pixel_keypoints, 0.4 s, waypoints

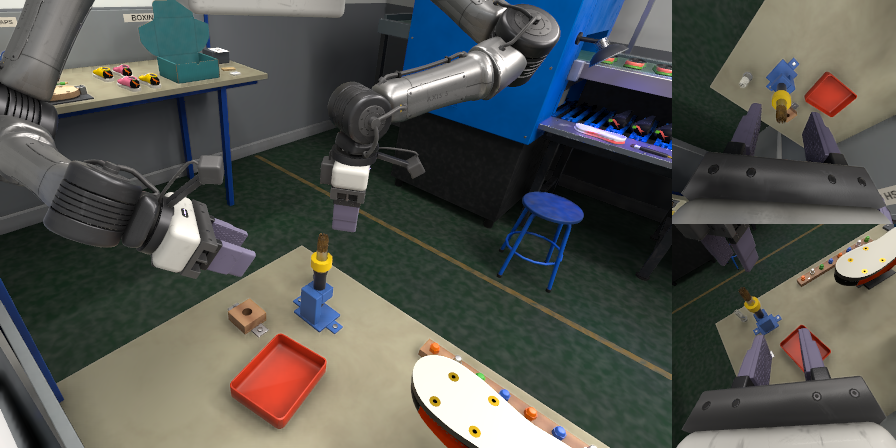R -133 36 526, 71 33 62, 39 55 -74, 36. L 18 -18 666, -9 83 55, -13 54 -83, 52. Base. Camera 1430, 8 -82 -56

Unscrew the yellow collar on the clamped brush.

R310494500396521500405559500 L504380502483490515512468494 B500500500
